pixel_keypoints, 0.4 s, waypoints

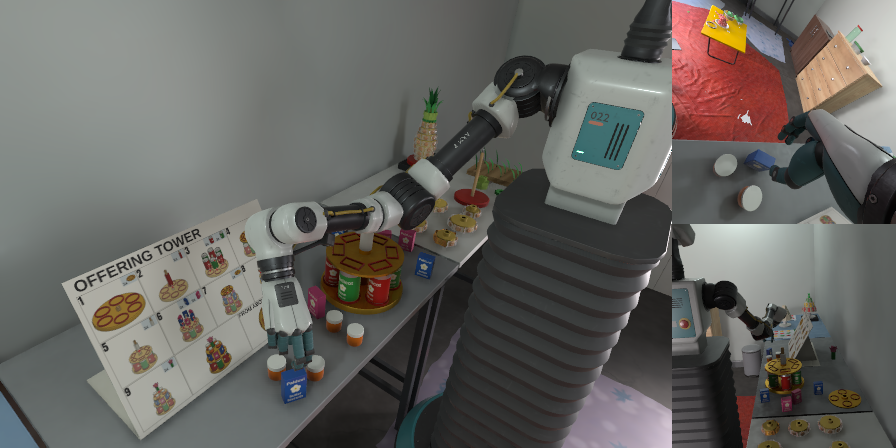R -74 227 778, -6 86 50, 38 48 -79, 41, tips 14 19 125, 23 75 126, 6 75 125, -10 40 66, -22 39 59. Base. Camera 721, 6 -86 -50

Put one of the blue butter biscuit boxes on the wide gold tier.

R458648541454705530461733548t501508499i500494499m500496499r500500499l500500500 B500500500
